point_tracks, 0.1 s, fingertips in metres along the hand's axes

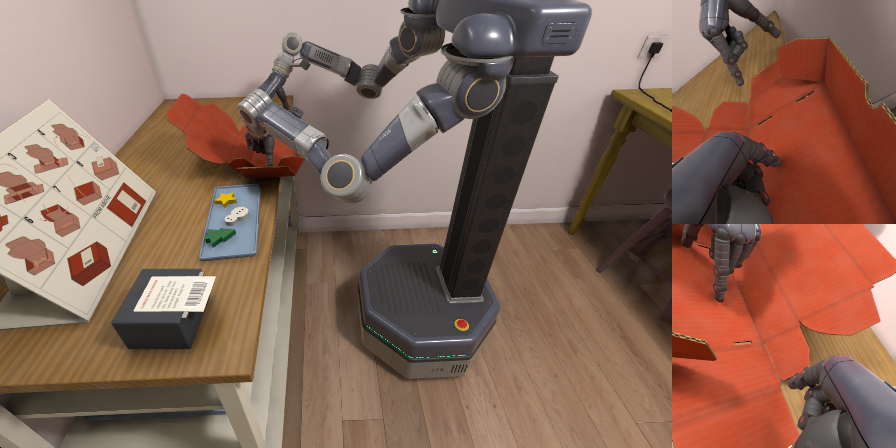R -215 -376 1274, 2 78 63, -74 44 -52, 72, tips 15 -12 123, 15 105 124, 6 44 75, -10 41 66, -21 40 59. L -202 -191 1098, 1 77 64, 24 61 -75, 72, tips 15 13 123, 15 -103 125, 7 -44 74, -10 -40 66, -21 -39 59. Base. Camera 1310, -2 -78 -63
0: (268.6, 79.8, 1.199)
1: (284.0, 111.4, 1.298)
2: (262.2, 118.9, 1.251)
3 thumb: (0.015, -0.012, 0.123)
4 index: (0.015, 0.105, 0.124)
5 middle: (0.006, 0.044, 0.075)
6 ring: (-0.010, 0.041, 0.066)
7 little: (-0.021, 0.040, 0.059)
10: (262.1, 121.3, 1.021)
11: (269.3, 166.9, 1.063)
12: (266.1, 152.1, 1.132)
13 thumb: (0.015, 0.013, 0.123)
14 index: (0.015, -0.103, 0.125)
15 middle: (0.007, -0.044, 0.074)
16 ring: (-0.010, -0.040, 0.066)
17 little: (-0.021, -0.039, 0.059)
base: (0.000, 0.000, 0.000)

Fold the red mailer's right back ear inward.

0: (258.0, 83.3, 1.210)
1: (273.9, 114.4, 1.310)
2: (252.0, 121.8, 1.262)
4 index: (0.016, 0.105, 0.124)
7 little: (-0.022, 0.040, 0.059)
10: (262.4, 124.8, 1.027)
11: (269.5, 168.8, 1.073)
12: (266.9, 156.6, 1.132)
13 thumb: (0.014, 0.002, 0.126)
14 index: (0.016, -0.091, 0.127)
16 ring: (-0.010, -0.040, 0.065)
17 little: (-0.021, -0.040, 0.059)
